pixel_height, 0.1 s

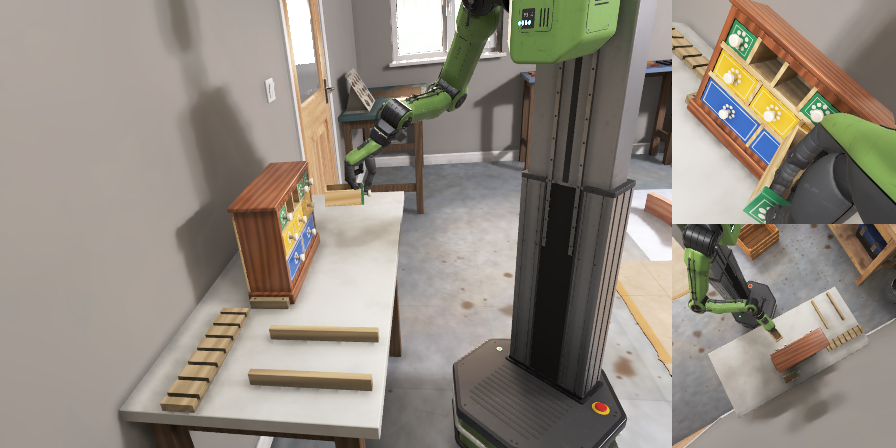R 19 449 1183, -6 100 0, -100 -6 -6, 2, tips 16 33 124, 23 51 125, 3 50 124, -10 41 58. Base. Camera 663, -5 42 91, 99 11 0

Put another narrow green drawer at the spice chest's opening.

R356185232498508496498t502521493i498490496m502490494r500500500 B500500500
